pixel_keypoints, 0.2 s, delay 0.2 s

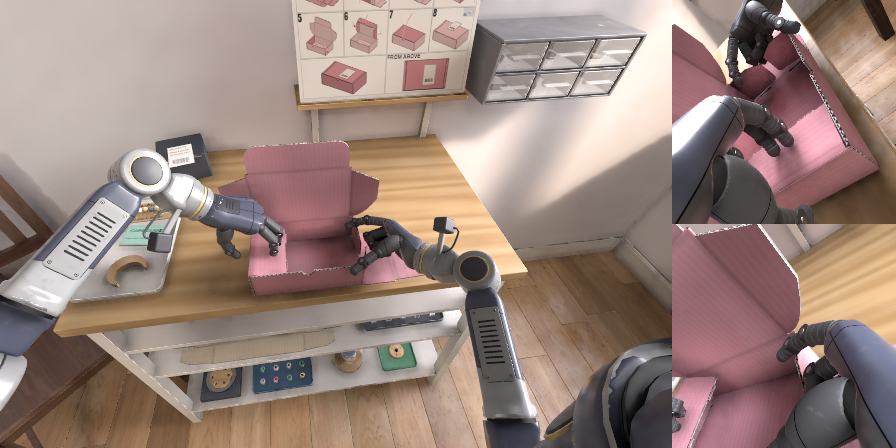R 34 40 656, -95 21 22, 2 -67 74, 78, tips 20 -27 116, 26 92 125, 5 40 64, -10 38 58, -22 37 54. L -157 51 629, 6 62 78, -98 16 -6, 54, tips 15 -12 124, 24 -81 125, 6 -81 125, -10 -40 66, -22 -39 59. Base. Head -14 46. Camera 1334, 0 -70 -72

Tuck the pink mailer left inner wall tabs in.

R573515514515556523514512505t484507502i496499500m500500500r500500500l500500500 L405482517407546515437538513t500493500i500509500m500508500r500500500l500500500 B500500500
